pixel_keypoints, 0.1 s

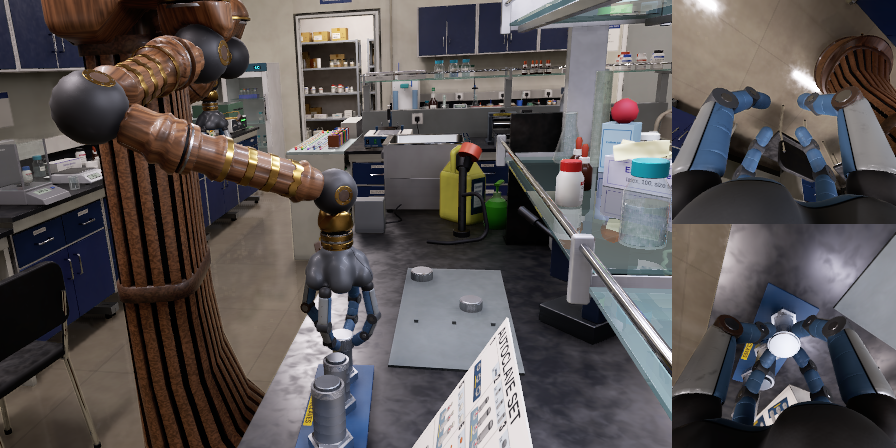R 10 213 1071, 5 96 28, 90 8 -43, 40, tips 0 -29 177, 30 -1 178, 1 30 178, -30 1 178. L -469 -260 2161, 4 96 28, 92 7 -38, 60, tips 0 40 179, 39 0 178, 0 -39 178, -39 0 178. Base. Camera 606, -4 -96 -27

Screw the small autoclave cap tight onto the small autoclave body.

R502577500498658503513669496t500526485i461503474m497460474r540500475 L376353500387399501372399499t500500500i500500500m500500500r500500500 B500500500
